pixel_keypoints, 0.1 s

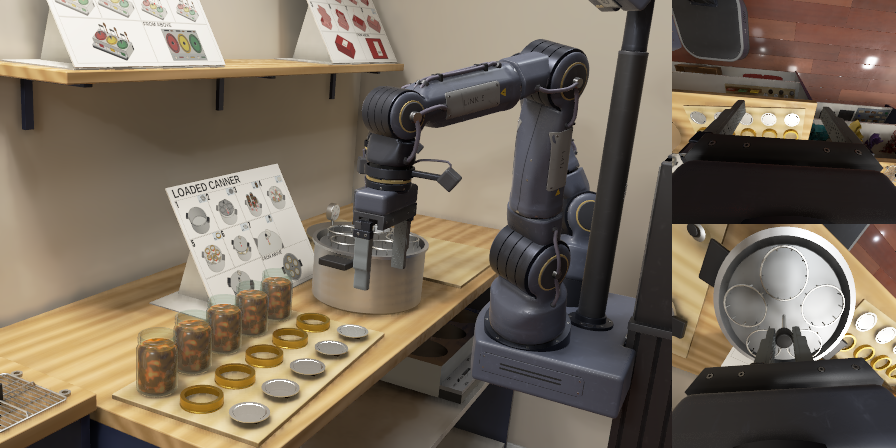R 88 -40 1737, -7 97 25, 16 26 -95, 23. L 64 65 1077, -6 96 25, -49 19 -85, 110. Base. Camera 613, 7 -97 -25

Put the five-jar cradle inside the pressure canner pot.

R539430508534503505537508511 L551444500523584500563551500 B500500500
